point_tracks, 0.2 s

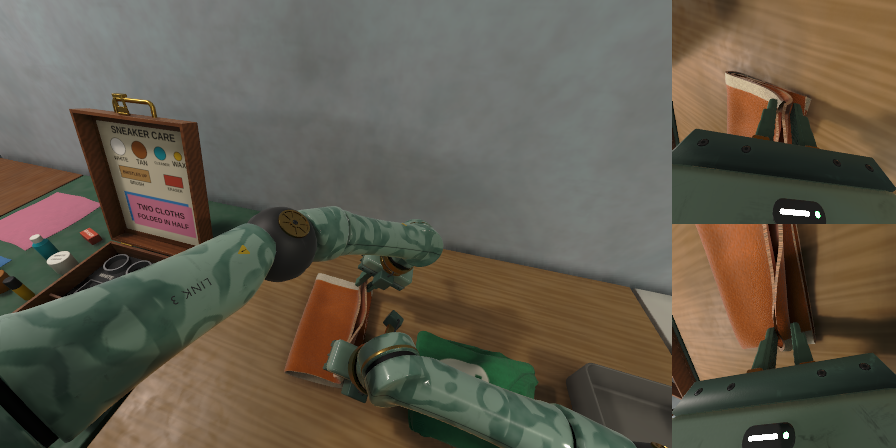R 16 275 522, -27 44 86, 90 43 6, 20. L 71 148 669, -41 54 73, 87 49 12, 20. Base. Head 17 40. Camera 591, 0 -76 -65
0: (366.0, 367.0, 0.419)
1: (333.7, 361.5, 0.521)
2: (352.5, 369.8, 0.523)
10: (391.1, 261.7, 0.582)
11: (370.7, 286.7, 0.672)
12: (356.9, 279.3, 0.667)
base: (0.000, 0.000, 0.000)
head: (0.299, 0.701)

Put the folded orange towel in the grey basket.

0: (374.9, 367.9, 0.415)
1: (341.2, 362.8, 0.517)
2: (361.8, 371.6, 0.519)
10: (397.2, 262.1, 0.577)
11: (377.6, 287.7, 0.668)
12: (362.5, 279.9, 0.663)
